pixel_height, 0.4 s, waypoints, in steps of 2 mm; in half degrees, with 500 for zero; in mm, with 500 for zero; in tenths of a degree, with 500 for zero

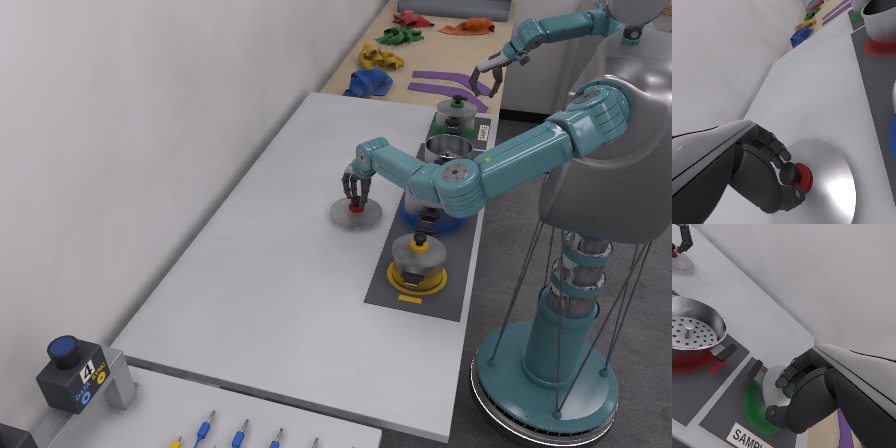R 471 773 1726, 0 100 0, -93 0 37, 26, tips 15 26 124, 21 67 125, 4 67 125. L 57 892 1309, 0 100 -1, 44 -1 -90, 38, tips 15 -20 124, 21 -74 126, 4 -73 125. Base. Camera 1796, 0 60 80, 100 0 0

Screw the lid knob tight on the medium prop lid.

R484092511500500500501t500500500i500500500m500499500 L356197452501411501499t500500500i500499500m500500500 B500500500
